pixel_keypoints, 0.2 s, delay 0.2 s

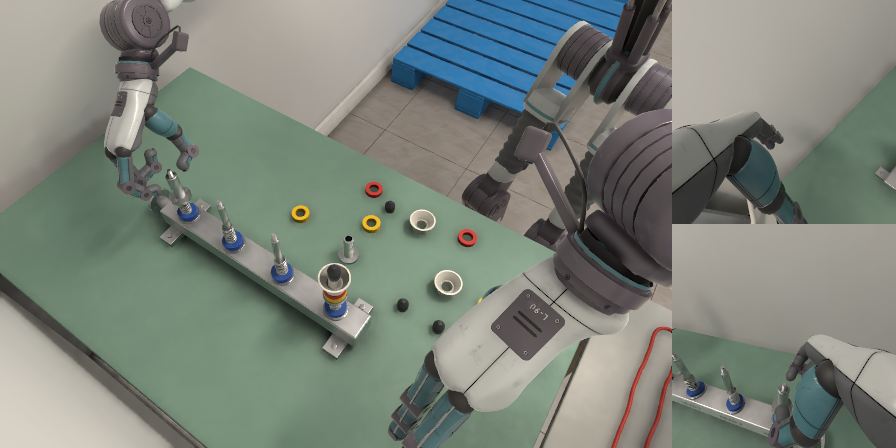R -276 -71 825, 39 71 58, -57 68 -45, 27, tips 24 25 134, 25 89 135, 9 55 92. L 118 150 464, 2 55 83, 77 -54 35, 119, tips 21 13 152, 30 -130 154, 6 -130 154. Base. Camera 794, -2 -55 -83

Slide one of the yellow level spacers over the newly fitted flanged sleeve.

R304303466360385470337414468t500499499i500502500m500500501 L656666501 B500500500
